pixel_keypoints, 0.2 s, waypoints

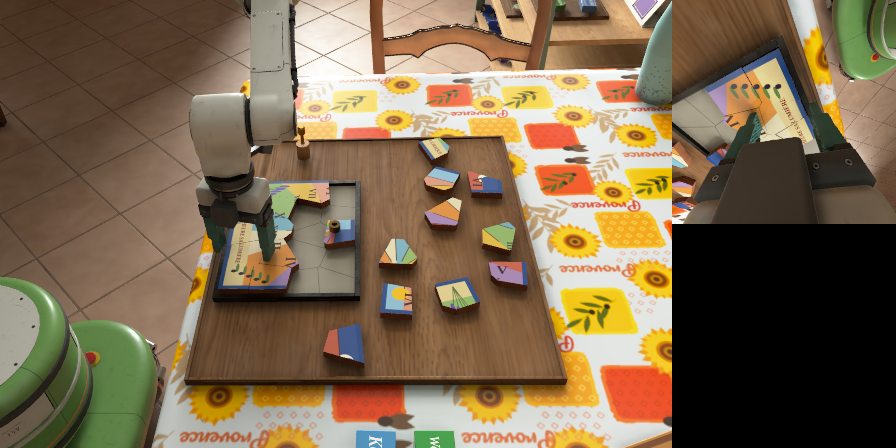R -141 33 1034, 5 74 68, -96 -16 24, 71. Base. Camera 759, -4 -74 -68

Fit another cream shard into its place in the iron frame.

R396440500437538499378524501 B500500500
